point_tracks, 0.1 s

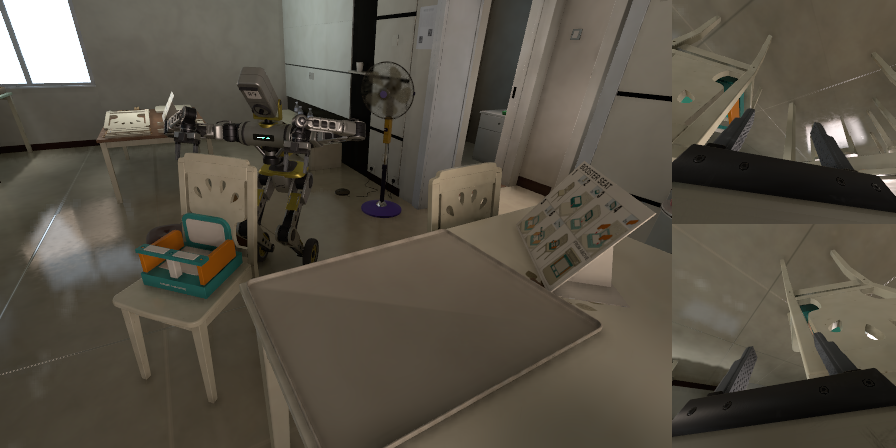R -714 -312 1635, -11 99 10, 97 13 -21, 80. L -181 -240 1521, -11 99 10, 97 13 -20, 79. Base. Camera 1335, 2 -89 -46
0: (186.7, 131.9, 1.623)
1: (175.9, 156.6, 1.646)
2: (194.3, 158.4, 1.625)
10: (296.8, 141.3, 1.509)
11: (304.7, 169.8, 1.511)
12: (283.6, 167.7, 1.531)
base: (0.000, 0.000, 0.000)

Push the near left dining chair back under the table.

0: (187.4, 136.1, 1.632)
1: (176.7, 160.6, 1.655)
2: (195.1, 162.5, 1.634)
10: (297.0, 145.7, 1.518)
11: (304.8, 174.1, 1.520)
12: (283.8, 171.8, 1.540)
